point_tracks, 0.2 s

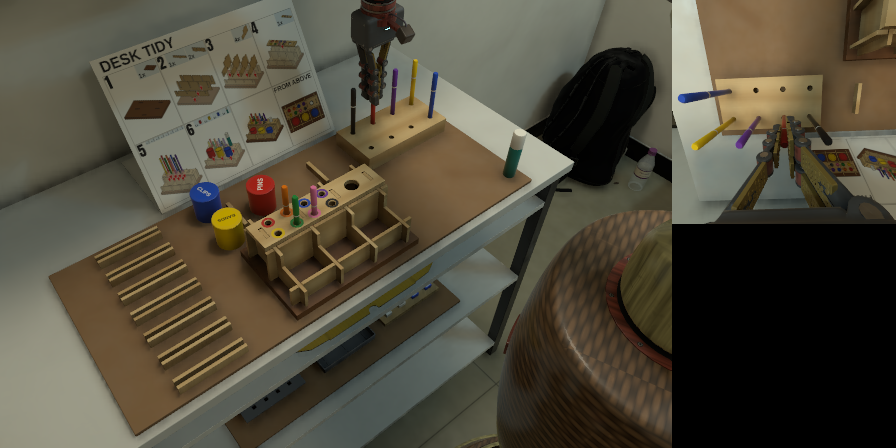R 78 -270 1198, 1 67 74, -79 46 -40, 7. Base. Camera 1604, -1 -68 -74
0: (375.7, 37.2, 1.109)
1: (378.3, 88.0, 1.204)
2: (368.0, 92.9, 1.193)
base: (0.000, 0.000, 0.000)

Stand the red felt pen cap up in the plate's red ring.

0: (376.0, 29.9, 1.099)
1: (376.9, 82.5, 1.192)
2: (369.3, 86.0, 1.184)
